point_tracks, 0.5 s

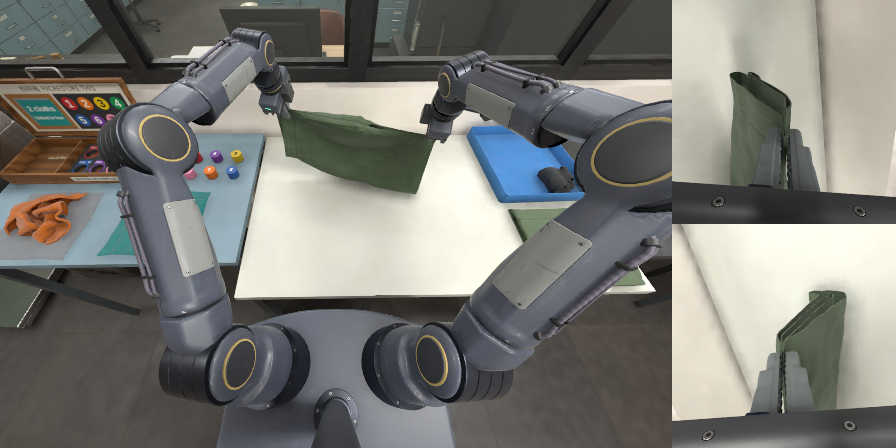R 260 -244 664, 11 12 99, -22 97 -9, 3. L -148 -334 718, 11 12 99, 22 -97 9, 5. Base. Head 0 58. Camera 1473, 0 -53 -85
0: (443.7, 109.1, 0.545)
1: (429.9, 130.5, 0.665)
2: (428.3, 138.5, 0.663)
10: (270.7, 83.7, 0.600)
11: (286.6, 107.4, 0.719)
12: (284.5, 115.3, 0.717)
base: (0.000, 0.000, 0.000)
head: (-0.001, 1.011)

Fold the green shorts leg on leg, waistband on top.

0: (437.4, 136.9, 0.548)
1: (424.8, 152.3, 0.667)
2: (423.5, 159.3, 0.666)
10: (265.4, 109.3, 0.602)
11: (282.4, 127.5, 0.721)
12: (280.7, 134.7, 0.720)
head: (-0.002, 1.011)
